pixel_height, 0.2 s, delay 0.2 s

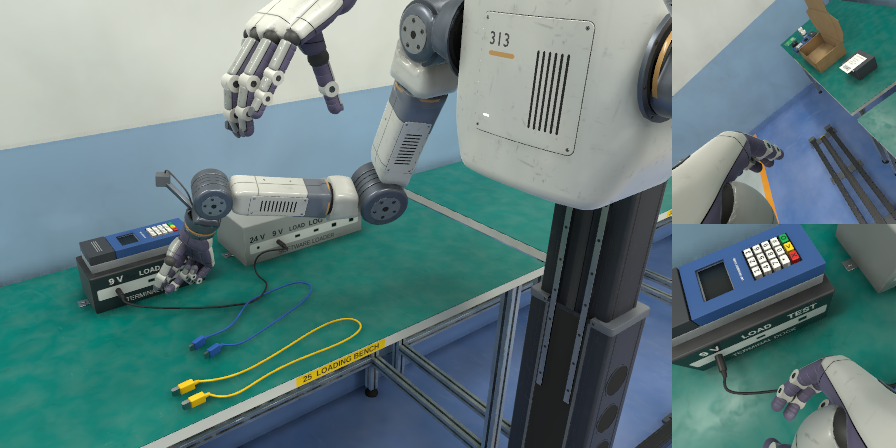R -338 584 970, -56 71 -43, 8 56 82, 24, tips 15 26 124, 24 66 125, 6 66 125, -10 40 66, -22 39 59. L -51 151 592, 0 100 0, 82 0 57, 96, tips 15 12 123, 21 -106 124, 4 -106 125, -13 -107 122, -28 -104 102. Base. Camera 677, 0 43 90, 100 1 0

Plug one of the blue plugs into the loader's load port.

R174286096522471500499t500501500i500500500m501501500r500501500l500500501 L286110526
